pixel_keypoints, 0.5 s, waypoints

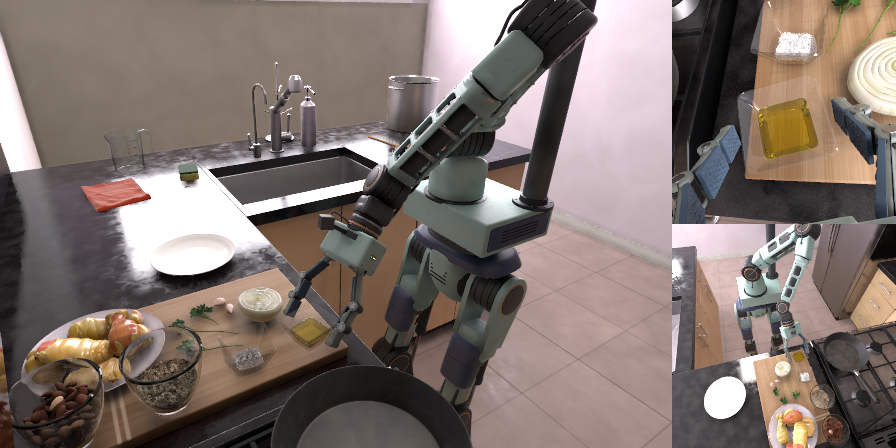R -42 176 775, -48 87 -9, -71 -33 63, 101. Camera 562, 1 -89 -45

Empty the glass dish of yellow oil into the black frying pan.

R508558499491663517461630486
